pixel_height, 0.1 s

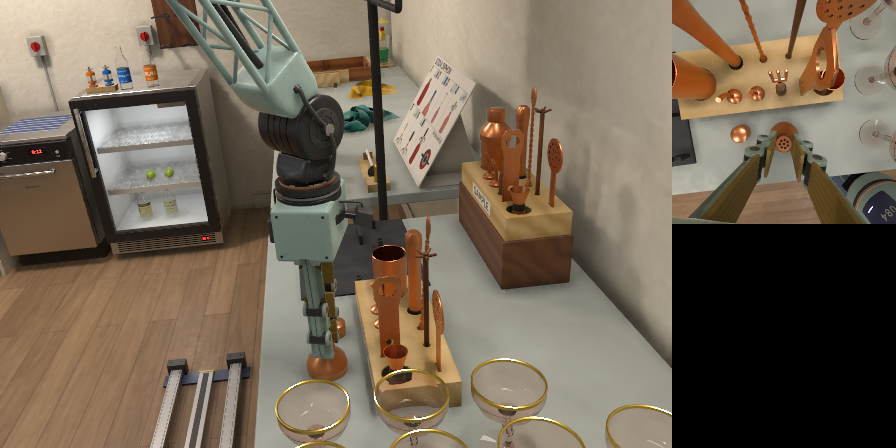R -63 551 765, 0 100 0, -19 0 -98, 29. Camera 613, -4 43 90, 100 8 0

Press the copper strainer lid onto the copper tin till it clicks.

R324335062500500500486
